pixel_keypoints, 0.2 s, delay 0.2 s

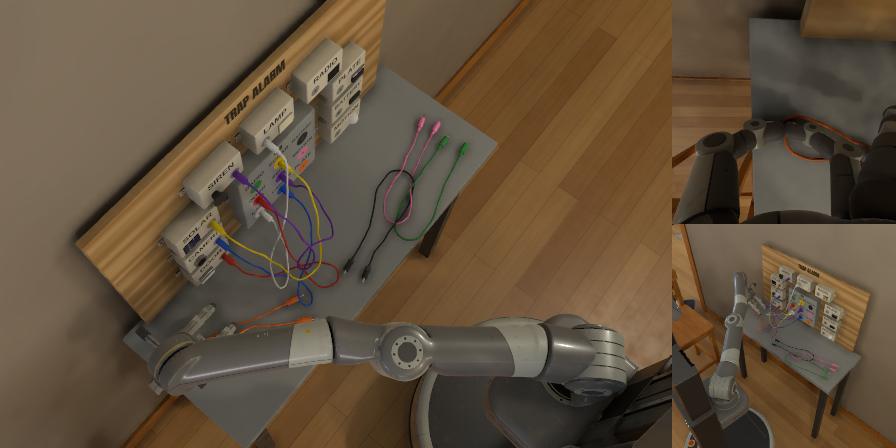R -330 291 1477, -21 17 96, 65 -71 27, 0, tips 0 -11 159, 30 125 157, 0 8 162, -30 125 156. Base. Camera 1490, 3 -38 -92

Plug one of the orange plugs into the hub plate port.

R344706502340709501347699501t500507495i500490508m500484490r500492507 B500500500
